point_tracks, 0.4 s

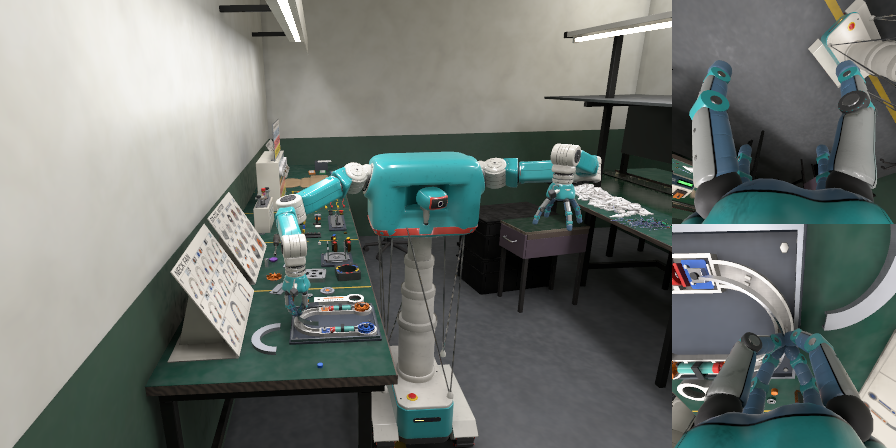R -117 269 1394, 3 96 29, -73 -18 66, 0, tips 0 -6 121, 7 0 123, 0 7 122, -6 0 122. L 723 -11 1486, 2 95 30, -100 3 -3, 126, tips 0 73 123, 73 0 123, 0 -73 123, -73 0 123. Base. Camera 1516, -2 -96 -30
0: (294.7, 274.6, 1.359)
1: (298.9, 311.9, 1.387)
2: (294.5, 309.9, 1.400)
3: (0.000, -0.006, 0.121)
4: (0.007, 0.000, 0.123)
5: (0.000, 0.007, 0.122)
6: (-0.006, 0.000, 0.122)
10: (561.1, 183.5, 1.450)
11: (534.5, 220.3, 1.483)
12: (578.4, 218.8, 1.488)
13: (0.000, 0.073, 0.123)
14: (0.073, 0.000, 0.123)
15: (0.000, -0.073, 0.123)
16: (-0.073, 0.000, 0.123)
base: (0.000, 0.000, 0.000)

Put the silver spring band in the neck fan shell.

0: (294.8, 279.8, 1.364)
1: (299.0, 316.8, 1.392)
2: (294.6, 314.8, 1.405)
3: (0.000, 0.011, 0.109)
4: (-0.022, 0.001, 0.099)
5: (0.000, -0.021, 0.100)
6: (0.023, 0.001, 0.098)
10: (561.1, 183.5, 1.450)
11: (534.4, 220.3, 1.483)
12: (578.4, 218.8, 1.488)
